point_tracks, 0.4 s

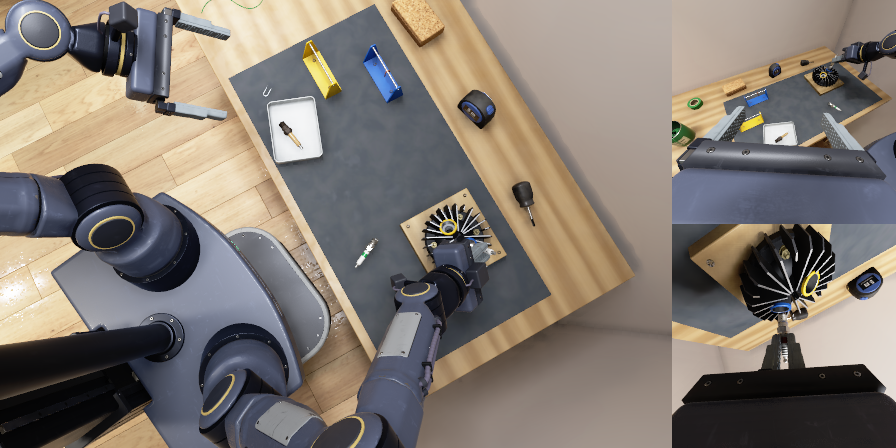R 260 51 878, 61 -35 71, -28 -93 -22, 9. L -170 -218 712, 84 6 54, -3 100 -7, 110. Base. Camera 990, 0 -15 -99
0: (450.5, 280.8, 0.793)
1: (481.8, 259.2, 0.881)
2: (478.3, 244.2, 0.875)
10: (129.7, 52.5, 0.647)
11: (215.9, 116.9, 0.708)
12: (219.7, 29.4, 0.716)
base: (0.000, 0.000, 0.000)

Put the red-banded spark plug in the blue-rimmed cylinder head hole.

0: (448.9, 280.6, 0.797)
1: (479.6, 256.8, 0.885)
2: (477.2, 246.6, 0.880)
10: (129.8, 52.5, 0.647)
11: (216.0, 116.8, 0.708)
12: (219.8, 29.2, 0.716)
